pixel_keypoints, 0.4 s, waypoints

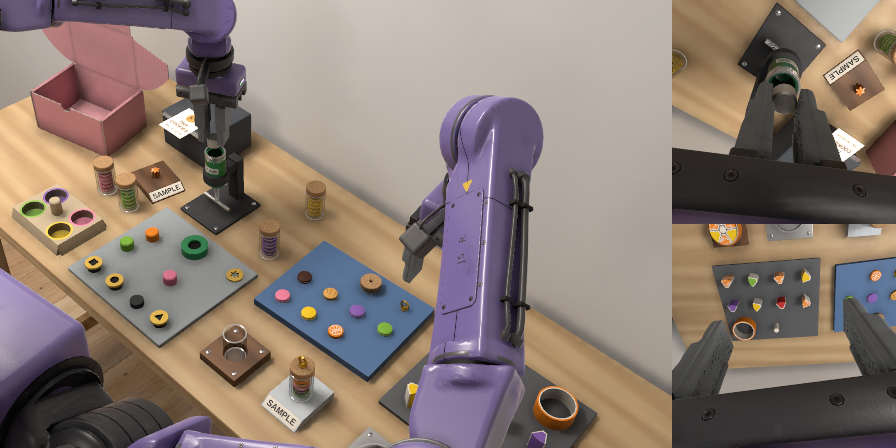R 129 72 918, -7 72 69, -82 -44 38, 94. L -193 -143 1320, -6 73 68, -96 -22 15, 21. Base. Camera 983, 7 -72 -69

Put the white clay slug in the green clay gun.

R636476500 L376278506368370506389377506 B501500500
